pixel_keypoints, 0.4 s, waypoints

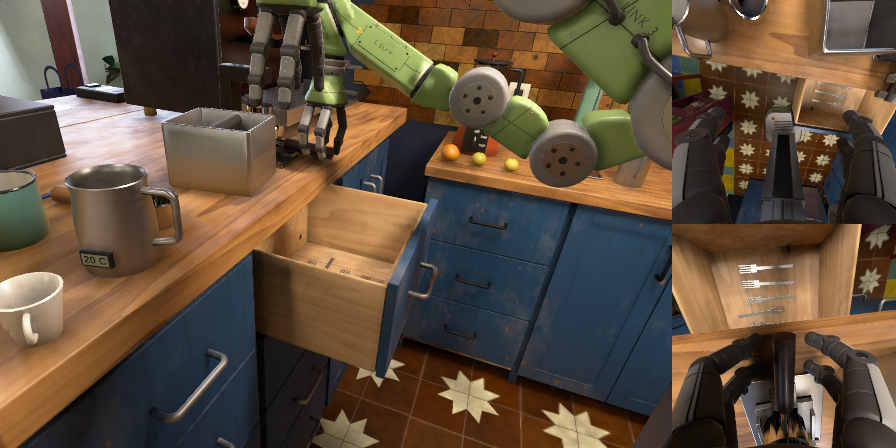R -30 -158 859, -11 92 38, -43 30 -85, 46, tips 19 -31 147, 18 31 147, -18 31 146, -18 -31 147. L -61 -183 547, -6 89 45, 24 -43 87, 126, tips 18 74 147, 18 -74 147, -18 -74 147, -18 74 147. Camera 618, 6 -89 -46

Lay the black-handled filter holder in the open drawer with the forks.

R470294522472379515459384522t500500500i500499500m500500500r500500500 L454146500
